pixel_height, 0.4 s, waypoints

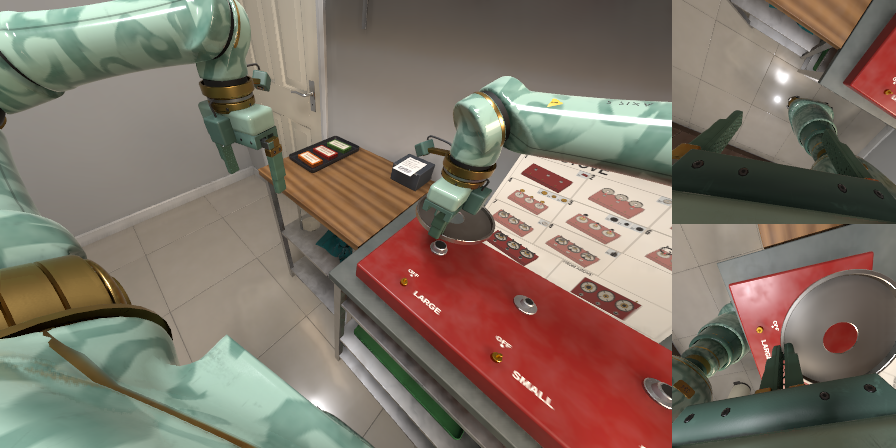R 198 319 298, 0 100 0, 73 0 69, 4. L -150 232 354, 0 100 0, 86 0 -52, 110. Base. Head 31 45. Camera 526, 0 71 70, 100 0 0

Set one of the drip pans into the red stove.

R437229207500500500496 L254174294500500500500 B499507502
